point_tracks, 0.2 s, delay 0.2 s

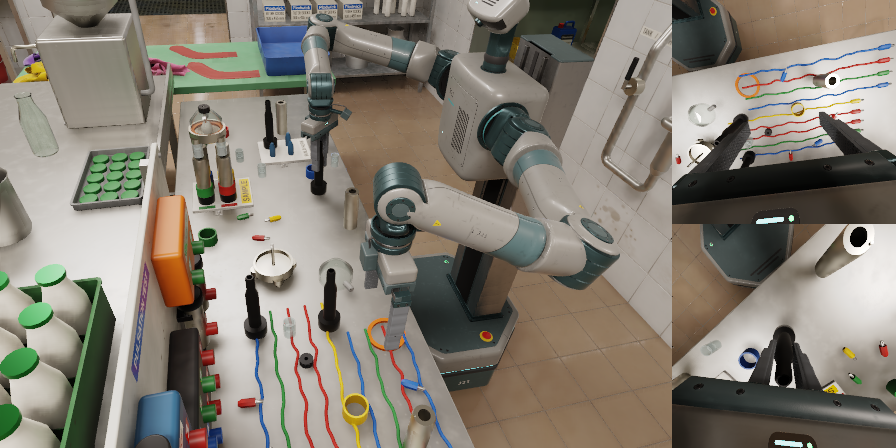R -53 -188 1432, -4 77 64, -56 51 -65, 29. L 80 156 807, -3 77 64, 19 63 -75, 128. Base. Camera 888, 4 -77 -64
0: (318.9, 129.6, 1.356)
1: (322.7, 160.4, 1.448)
2: (313.7, 167.0, 1.417)
10: (387.0, 262.0, 0.730)
11: (391.7, 344.4, 0.751)
12: (369.6, 279.9, 0.863)
base: (0.000, 0.000, 0.000)

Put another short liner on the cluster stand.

0: (302.6, 101.7, 1.369)
1: (306.9, 134.4, 1.460)
2: (298.7, 139.5, 1.432)
10: (387.3, 262.0, 0.730)
11: (391.9, 344.4, 0.751)
12: (369.7, 279.9, 0.862)
